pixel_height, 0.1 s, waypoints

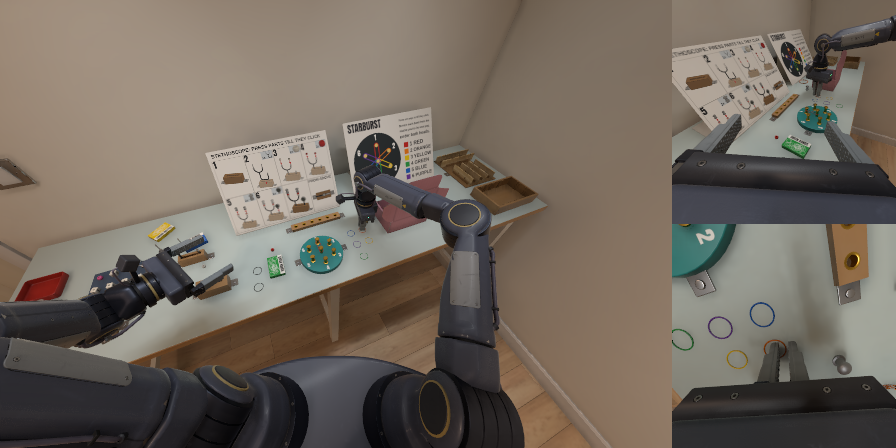R 99 660 575, 0 100 0, -17 0 98, 11. L -302 469 314, 59 24 78, 77 12 -62, 110. Base. Camera 672, 0 75 66, 100 0 0

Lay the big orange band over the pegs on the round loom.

R361225012500500500492 L212253203500500500500 B501500500
